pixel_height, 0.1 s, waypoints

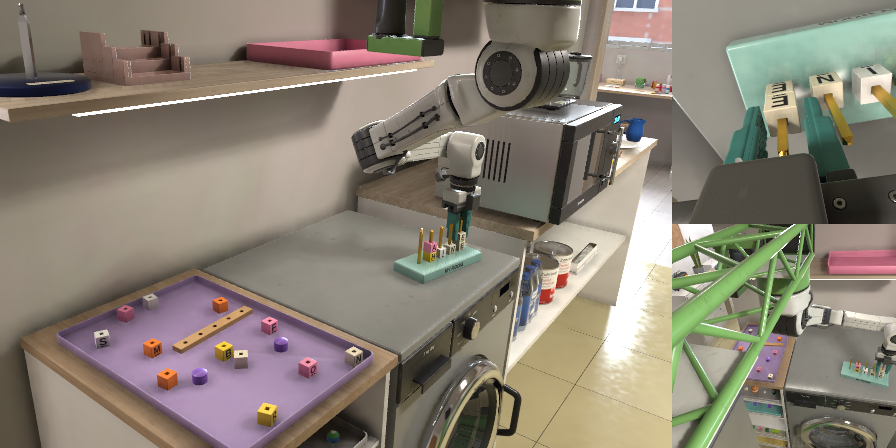R 332 555 1428, 0 100 -1, -76 -1 -65, 33. Base. Camera 624, 1 35 94, 100 -3 0

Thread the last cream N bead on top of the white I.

R457229078500500500500 B500500500
